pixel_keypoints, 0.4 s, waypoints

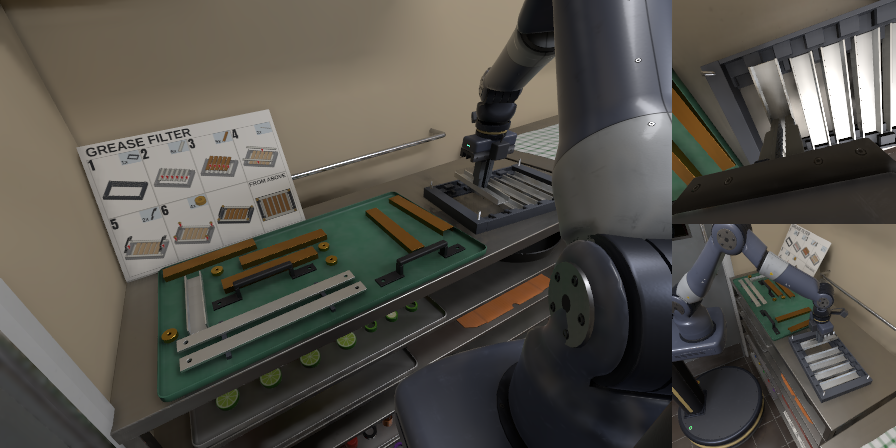R 355 -102 772, 8 82 57, 94 -24 22, 7. Base. Camera 417, -10 -85 -52

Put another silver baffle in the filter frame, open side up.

R653375511637446510649441512 B500500500
